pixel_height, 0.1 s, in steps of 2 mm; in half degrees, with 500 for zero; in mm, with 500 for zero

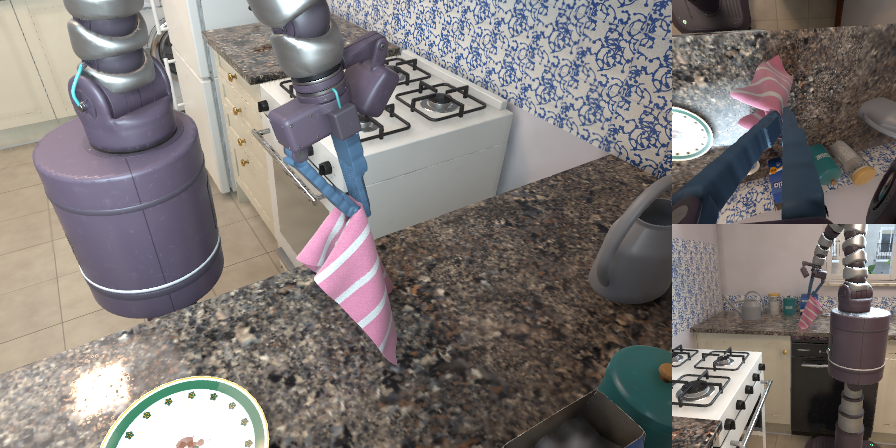R 26 419 576, 25 97 0, 82 -21 54, 2. Camera 1542, -1 61 79, 100 1 0

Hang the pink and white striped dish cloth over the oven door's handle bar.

R353174579497501506498
